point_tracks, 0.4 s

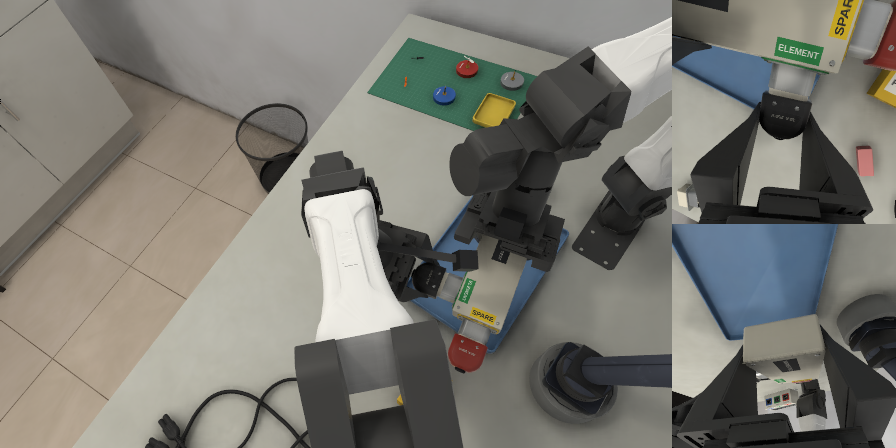R 241 28 658, -2 76 65, 87 33 -36, 66. L 130 77 656, 51 34 79, -38 91 -15, 45. Camera 1512, -11 -50 -86
0: (529.3, 173.0, 0.580)
1: (475.0, 232.7, 0.674)
2: (535.6, 253.4, 0.643)
10: (391.8, 253.1, 0.561)
11: (418.6, 298.8, 0.651)
12: (434.4, 256.2, 0.661)

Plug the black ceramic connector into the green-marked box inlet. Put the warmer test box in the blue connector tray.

0: (529.2, 172.4, 0.581)
1: (478.3, 233.0, 0.673)
2: (531.5, 251.2, 0.646)
10: (394.7, 252.8, 0.561)
11: (421.8, 295.3, 0.652)
12: (435.5, 259.4, 0.660)
